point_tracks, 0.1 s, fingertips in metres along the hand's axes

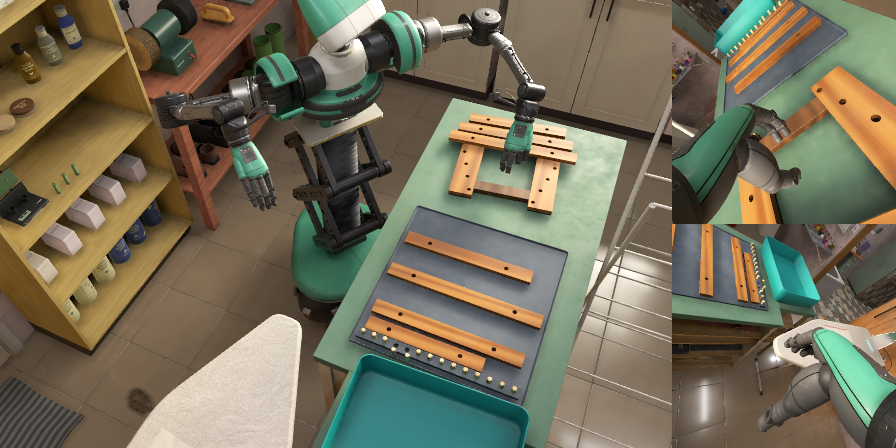R -193 -93 1617, 6 63 77, 47 66 -58, 96, tips 15 -12 123, 21 106 124, 4 106 125, -12 107 122, -28 104 102. L 532 -192 1902, 5 64 77, 38 -73 58, 46, tips 15 -16 125, 24 -77 125, 6 -77 125, -10 -40 66, -21 -39 60. Base. Camera 1449, -6 -63 -77
0: (254.3, 154.6, 1.524)
1: (252.8, 173.8, 1.650)
2: (270.6, 201.7, 1.583)
3 thumb: (0.015, -0.012, 0.123)
4 index: (0.021, 0.106, 0.124)
5 middle: (0.004, 0.106, 0.125)
6 ring: (-0.012, 0.107, 0.122)
7 little: (-0.028, 0.104, 0.102)
10: (513.6, 131.9, 1.809)
11: (509.3, 154.1, 1.921)
12: (504.8, 168.2, 1.883)
13 thumb: (0.015, -0.016, 0.125)
14 index: (0.024, -0.077, 0.125)
15 middle: (0.006, -0.077, 0.125)
16 ring: (-0.010, -0.040, 0.066)
17 little: (-0.021, -0.039, 0.060)
base: (0.000, 0.000, 0.000)

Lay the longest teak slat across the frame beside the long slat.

0: (253.7, 155.0, 1.524)
1: (252.4, 174.1, 1.650)
2: (270.2, 201.9, 1.583)
6 ring: (-0.013, 0.107, 0.122)
10: (513.3, 131.9, 1.809)
11: (509.1, 154.0, 1.920)
12: (504.6, 168.1, 1.882)
16 ring: (-0.010, -0.040, 0.065)
base: (0.035, -0.038, -0.037)
